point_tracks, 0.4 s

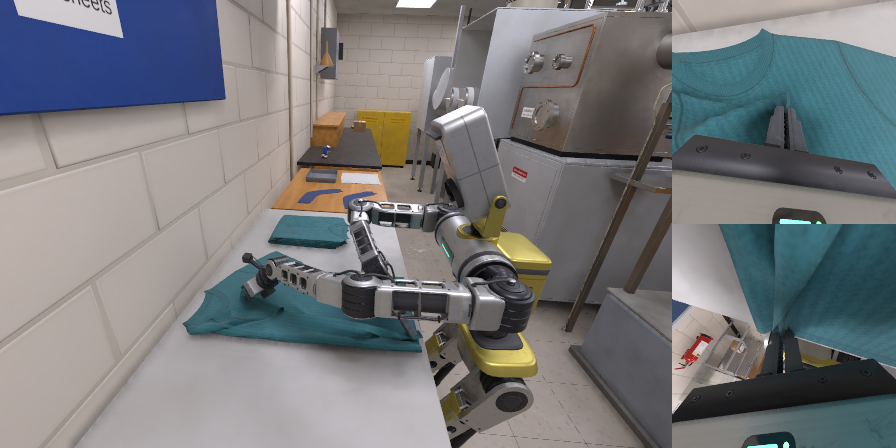R 212 304 861, 51 86 9, -19 1 98, 5. L -281 225 991, -58 49 65, 59 -31 75, 3. Base. Camera 1501, 4 -91 -41
0: (389.0, 295.0, 0.850)
1: (411.7, 332.0, 0.849)
2: (408.0, 329.1, 0.873)
10: (264.5, 278.5, 0.913)
11: (251.6, 290.5, 1.000)
12: (245.9, 293.9, 0.982)
base: (0.000, 0.000, 0.000)

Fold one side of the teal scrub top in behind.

0: (388.8, 294.0, 0.853)
1: (411.8, 331.3, 0.849)
2: (407.3, 327.8, 0.878)
10: (264.9, 278.1, 0.914)
11: (253.8, 289.0, 1.007)
12: (244.5, 294.6, 0.978)
